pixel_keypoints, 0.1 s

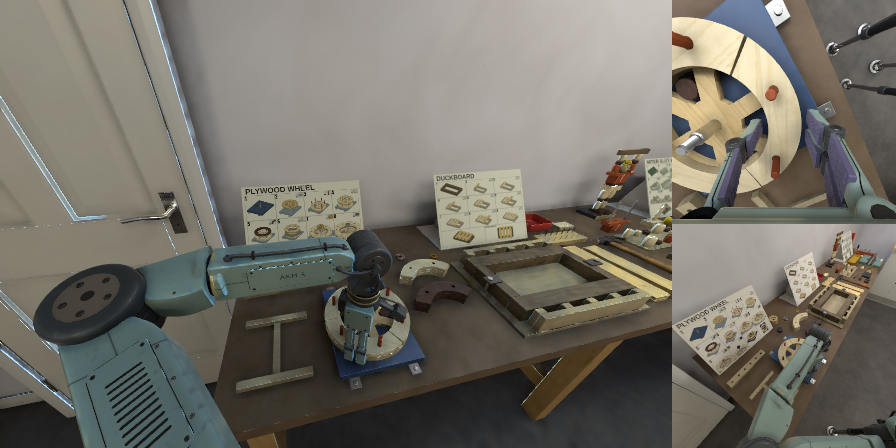R 52 268 512, -1 87 48, -32 46 -83, 55. Base. Camera 534, 0 -87 -49

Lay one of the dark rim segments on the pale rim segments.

R525614493526650494517692494 B500500500
